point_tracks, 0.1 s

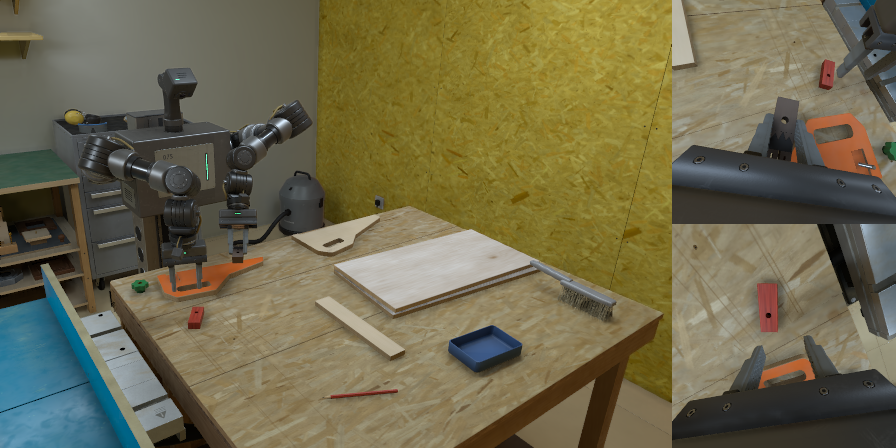R -402 164 1473, -4 92 38, -95 9 -30, 54. L -288 77 1611, 5 95 -30, -99 1 -12, 30. Base. Camera 808, 4 -93 -38
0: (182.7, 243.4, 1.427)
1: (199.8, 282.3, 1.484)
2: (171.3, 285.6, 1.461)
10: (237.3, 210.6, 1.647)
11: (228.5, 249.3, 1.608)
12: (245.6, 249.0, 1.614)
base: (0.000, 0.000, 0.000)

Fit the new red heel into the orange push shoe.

0: (189.6, 252.9, 1.413)
1: (206.7, 293.3, 1.463)
2: (178.1, 294.2, 1.453)
10: (237.3, 210.5, 1.647)
11: (233.6, 249.1, 1.610)
12: (240.5, 249.0, 1.612)
